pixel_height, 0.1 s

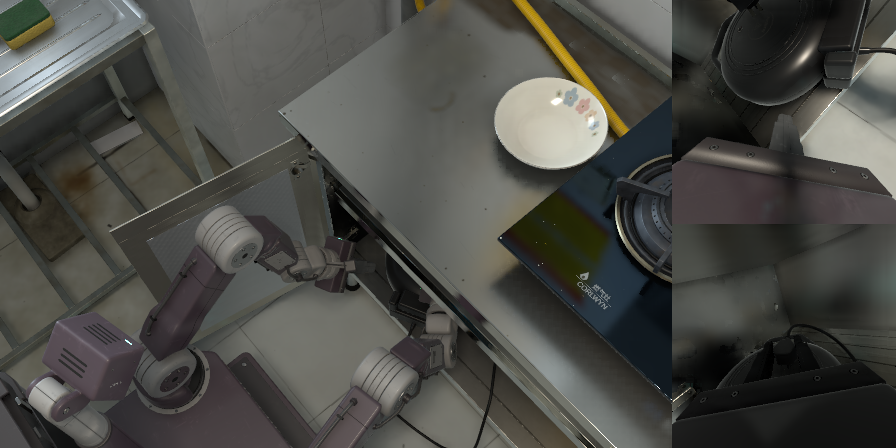R 130 1603 802, 22 18 96, 97 5 -23, 35. L -63 1680 797, 55 78 31, -29 52 -80, 0. Camera 1729, -7 88 47, 100 8 0

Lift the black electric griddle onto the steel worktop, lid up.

R473252126502499502490 L366268050499501501500
